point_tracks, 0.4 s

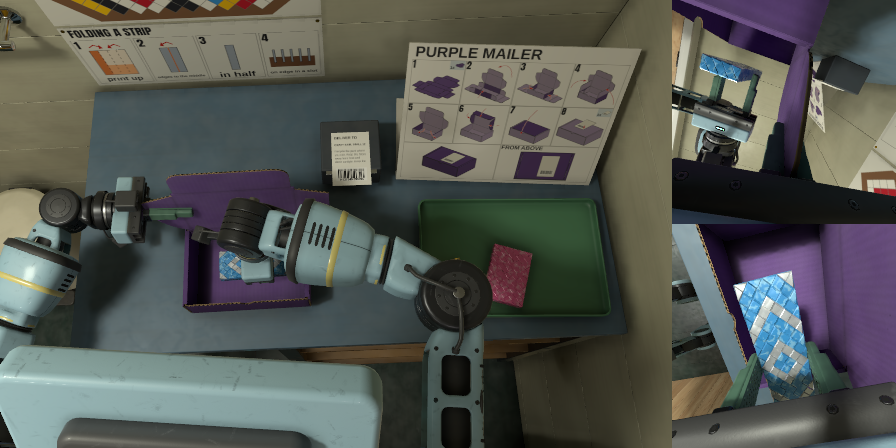R -127 68 1029, 2 30 95, -8 -95 30, 50. L -268 -27 1030, 100 -2 9, -5 -90 42, 3. Base. Camera 1945, -1 -30 -95
0: (254.0, 243.1, 0.914)
1: (265.1, 280.0, 1.019)
2: (263.3, 242.0, 1.039)
10: (116.7, 209.2, 1.020)
11: (185.8, 202.4, 1.035)
12: (185.1, 213.7, 1.025)
base: (0.000, 0.000, 0.000)

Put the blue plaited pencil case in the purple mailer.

0: (233.4, 253.1, 0.984)
1: (245.5, 285.8, 1.089)
2: (244.2, 251.4, 1.109)
10: (117.1, 209.7, 1.021)
11: (186.2, 202.5, 1.037)
12: (185.4, 214.7, 1.027)
